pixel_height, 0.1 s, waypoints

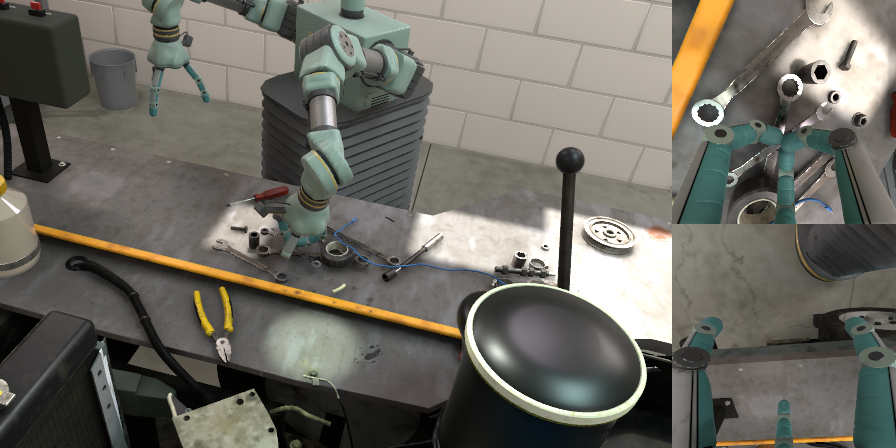R -348 676 1377, 0 100 0, 65 0 -76, 142, tips 0 -82 147, 71 41 147, -71 41 147. L -25 776 952, -24 94 23, -67 -33 66, 4, tips 0 5 130, 12 -4 132, -12 -4 132. Camera 796, 5 60 80, 100 -9 0

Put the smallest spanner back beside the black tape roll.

R171096120 L290246020500499500496t500500500i493501495m507501495
